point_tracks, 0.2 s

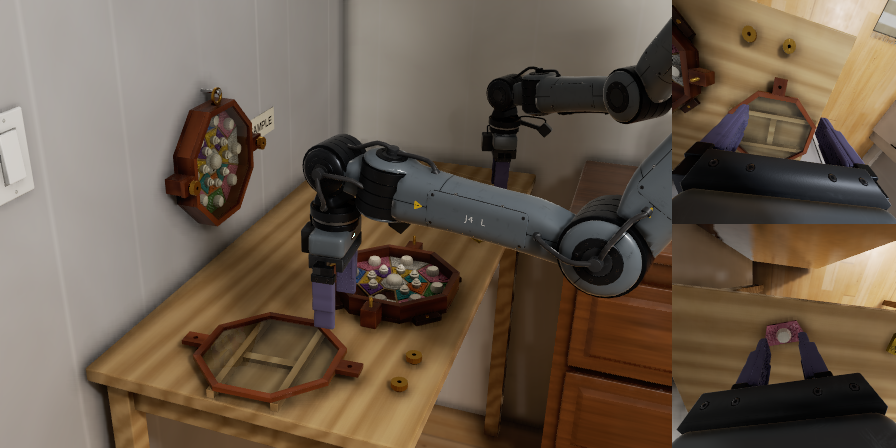R 367 -93 1813, 0 91 41, -7 41 -91, 40. L 0 110 1155, 0 91 42, -30 40 -87, 94. Base. Camera 719, 0 -91 -42
0: (502.8, 130.5, 1.764)
1: (496.8, 176.8, 1.841)
2: (499.7, 186.6, 1.786)
10: (334.9, 224.0, 1.105)
11: (322.5, 320.0, 1.106)
12: (346.1, 281.8, 1.205)
base: (0.000, 0.000, 0.000)

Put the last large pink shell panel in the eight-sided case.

0: (502.0, 139.7, 1.773)
1: (496.0, 185.4, 1.849)
2: (498.9, 195.4, 1.795)
10: (334.8, 224.0, 1.105)
11: (322.5, 320.0, 1.105)
12: (346.1, 281.8, 1.205)
